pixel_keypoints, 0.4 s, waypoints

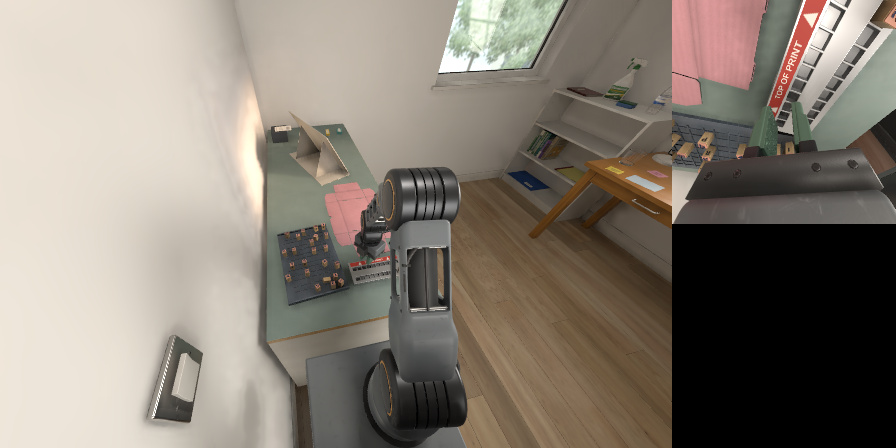R 116 122 826, 0 70 72, 69 52 -51, 21. Base. Head -11 46. Camera 746, 0 -70 -72

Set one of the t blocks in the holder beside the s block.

R496509522491539512500543527 B500500500 E500500
